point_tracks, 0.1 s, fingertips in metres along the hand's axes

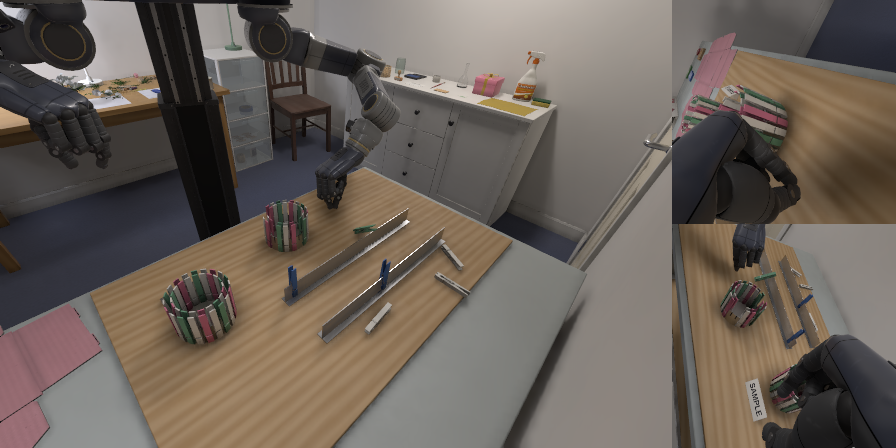R -377 -97 461, -4 79 62, 100 -1 7, 14, tips 15 26 124, 15 68 125, 7 44 74, -10 41 66, -21 39 59. L -9 -49 745, 1 92 39, 93 -15 33, 0, tips 15 -40 124, 17 -52 126, 7 -44 74, -10 -41 65, -21 -39 59. Base. Camera 473, 4 -79 -61
0: (40.0, 71.7, 0.387)
1: (72.1, 158.7, 0.459)
2: (96.3, 158.8, 0.462)
3 thumb: (0.015, 0.026, 0.124)
4 index: (0.015, 0.068, 0.125)
5 middle: (0.007, 0.044, 0.074)
6 ring: (-0.010, 0.041, 0.066)
7 little: (-0.021, 0.039, 0.059)
10: (330.6, 152.9, 0.698)
11: (335.1, 202.2, 0.749)
12: (327.4, 203.2, 0.742)
13 thumb: (0.015, -0.040, 0.124)
14 index: (0.017, -0.052, 0.126)
15 middle: (0.007, -0.044, 0.074)
16 ring: (-0.010, -0.041, 0.065)
17 little: (-0.021, -0.039, 0.059)
base: (0.000, 0.000, 0.000)

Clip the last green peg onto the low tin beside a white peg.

0: (39.8, 71.8, 0.387)
1: (71.9, 158.9, 0.459)
2: (96.3, 159.0, 0.462)
3 thumb: (0.015, 0.027, 0.124)
4 index: (0.014, 0.068, 0.125)
5 middle: (0.006, 0.044, 0.074)
6 ring: (-0.010, 0.041, 0.065)
10: (330.7, 152.3, 0.696)
11: (335.2, 201.7, 0.747)
12: (327.4, 202.8, 0.740)
13 thumb: (0.015, -0.046, 0.123)
14 index: (0.017, -0.046, 0.124)
15 middle: (0.007, -0.043, 0.071)
16 ring: (-0.010, -0.041, 0.062)
17 little: (-0.021, -0.039, 0.057)
